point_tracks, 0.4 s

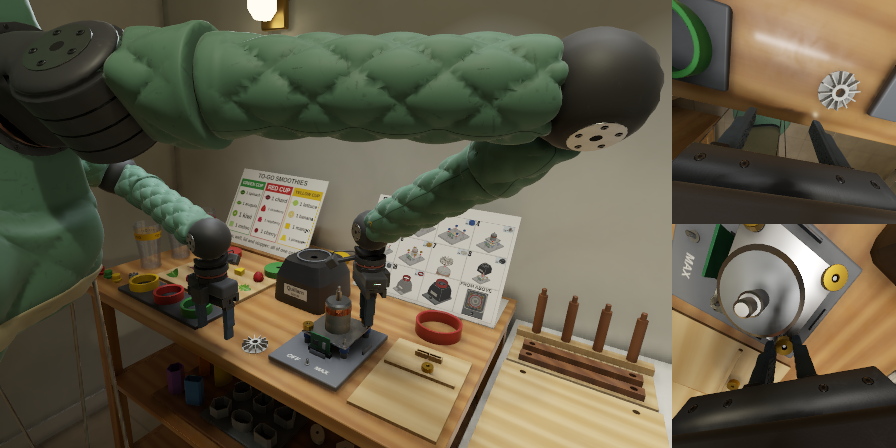R 70 213 895, -4 96 27, -22 -28 94, 23. L -269 230 868, -3 96 28, 84 17 -51, 74. Base. Camera 524, 3 -96 -28
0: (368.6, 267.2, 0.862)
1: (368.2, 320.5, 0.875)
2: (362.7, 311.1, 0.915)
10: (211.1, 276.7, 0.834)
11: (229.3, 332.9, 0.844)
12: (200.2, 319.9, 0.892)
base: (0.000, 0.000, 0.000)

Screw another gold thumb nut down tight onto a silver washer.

0: (368.3, 267.6, 0.863)
1: (368.5, 322.5, 0.869)
2: (362.1, 309.6, 0.924)
10: (211.2, 276.7, 0.835)
11: (229.3, 332.8, 0.845)
12: (200.3, 319.9, 0.892)
